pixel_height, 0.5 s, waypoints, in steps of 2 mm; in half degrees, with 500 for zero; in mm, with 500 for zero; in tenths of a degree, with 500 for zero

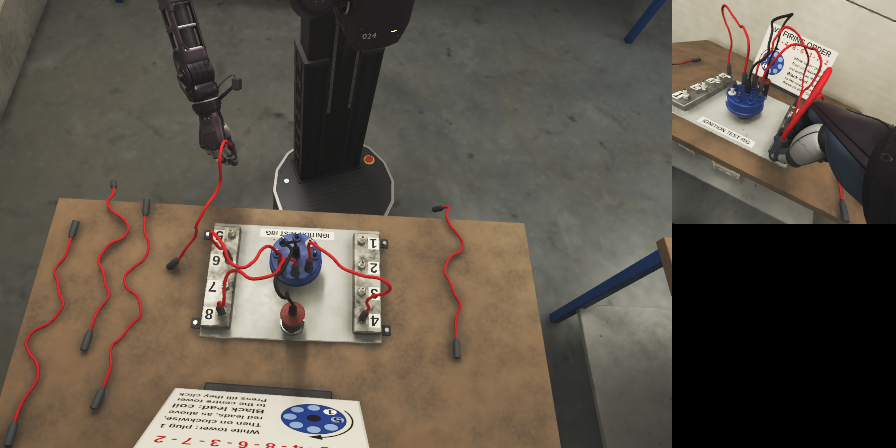R -163 1028 681, 37 93 -7, -3 -6 -100, 9, tips 12 29 105, 18 51 108, 2 51 107, -8 34 56, -18 33 50. Base. Camera 2069, 7 90 44, 100 -8 0

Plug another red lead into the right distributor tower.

R232154520500500500491t500523491i499489497m501487494r500500500l500500500 B460478590
